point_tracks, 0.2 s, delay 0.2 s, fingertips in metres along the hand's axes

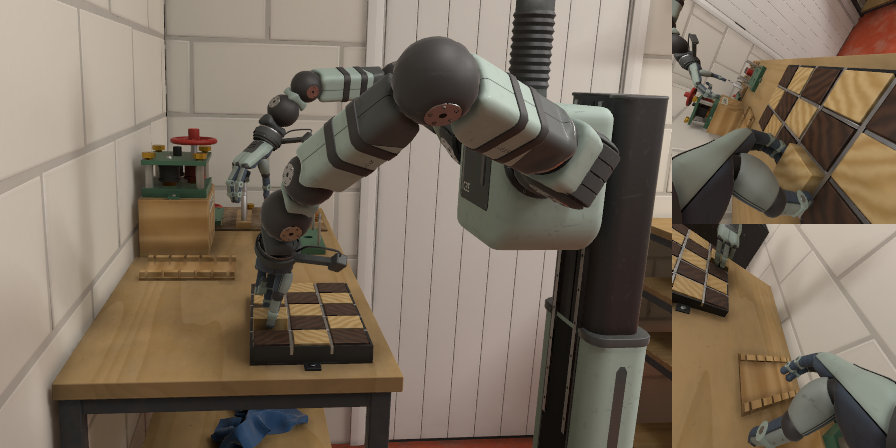R -180 -61 1411, -4 97 22, -69 13 -71, 70, tips 12 -2 105, 20 81 105, 6 80 106, -9 33 55. L -100 138 1019, -20 96 19, 10 21 -97, 47, tips 13 -9 104, 20 -69 105, 5 -69 105, -9 -35 47. Base. Camera 404, 3 -98 -22
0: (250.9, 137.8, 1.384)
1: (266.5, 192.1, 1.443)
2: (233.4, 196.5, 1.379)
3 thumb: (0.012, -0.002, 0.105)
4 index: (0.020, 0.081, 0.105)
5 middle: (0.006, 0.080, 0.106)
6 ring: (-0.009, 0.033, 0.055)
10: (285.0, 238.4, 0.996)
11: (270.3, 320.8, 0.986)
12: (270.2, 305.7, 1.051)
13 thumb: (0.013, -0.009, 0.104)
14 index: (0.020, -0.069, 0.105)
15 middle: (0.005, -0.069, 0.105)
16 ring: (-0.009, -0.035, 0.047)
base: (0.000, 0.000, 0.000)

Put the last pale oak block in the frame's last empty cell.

0: (251.1, 137.7, 1.384)
1: (266.6, 192.0, 1.443)
2: (233.6, 196.4, 1.379)
10: (285.5, 238.2, 0.995)
11: (270.8, 320.6, 0.986)
12: (270.7, 305.6, 1.050)
13 thumb: (0.012, -0.008, 0.104)
14 index: (0.020, -0.070, 0.105)
15 middle: (0.005, -0.070, 0.105)
